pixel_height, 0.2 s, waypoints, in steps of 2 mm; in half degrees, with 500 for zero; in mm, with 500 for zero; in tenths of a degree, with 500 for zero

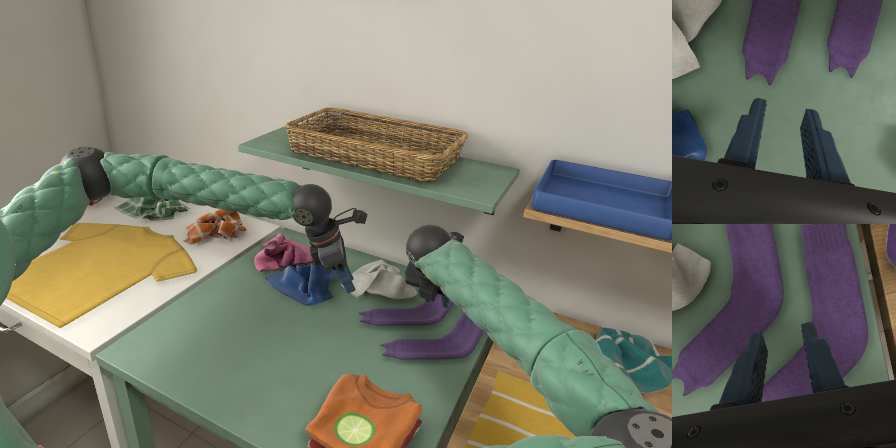R 242 649 898, 25 87 43, 87 -1 -50, 31. L 46 627 924, 41 91 4, 7 1 -100, 31. Base. Camera 1558, 1 46 89, 100 -3 0

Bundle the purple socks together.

R437297453 L349282463 B500500500
